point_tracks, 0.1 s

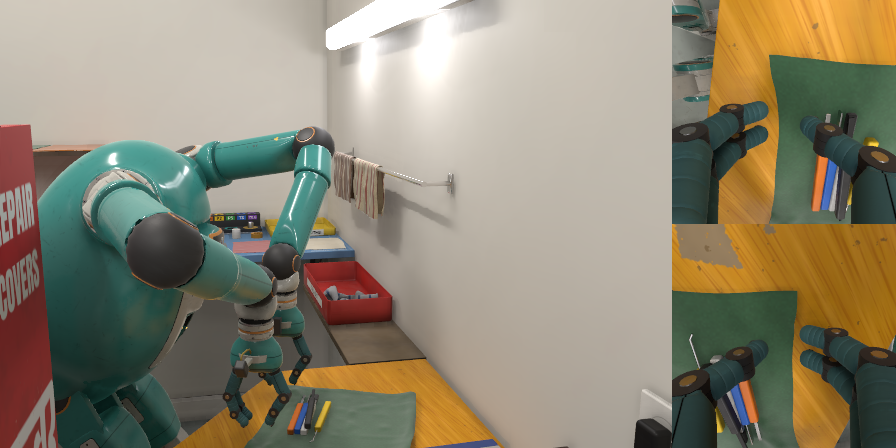R -137 333 1123, 0 98 18, -98 -3 17, 26, tips 0 -22 145, 12 21 147, -12 21 146. L -107 303 1292, -1 98 18, 99 4 -16, 26, tips 0 22 146, 12 -21 146, -12 -21 147. Base. Camera 1276, 0 -98 -18
0: (255.0, 349.1, 1.101)
1: (269.0, 415.6, 1.119)
2: (243.7, 413.4, 1.127)
3: (0.000, -0.022, 0.145)
4: (0.012, 0.021, 0.147)
5: (-0.012, 0.021, 0.146)
10: (281.0, 317.1, 1.270)
11: (292.6, 375.3, 1.288)
12: (270.4, 373.6, 1.296)
13: (0.000, 0.022, 0.146)
14: (0.012, -0.021, 0.146)
15: (-0.012, -0.021, 0.147)
base: (0.000, 0.000, 0.000)

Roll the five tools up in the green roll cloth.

0: (255.5, 351.0, 1.101)
1: (269.4, 417.5, 1.119)
2: (244.4, 415.3, 1.126)
3: (0.000, -0.022, 0.146)
5: (-0.012, 0.021, 0.147)
10: (281.5, 318.6, 1.271)
11: (293.1, 376.7, 1.289)
12: (271.0, 375.0, 1.296)
13: (0.000, 0.022, 0.145)
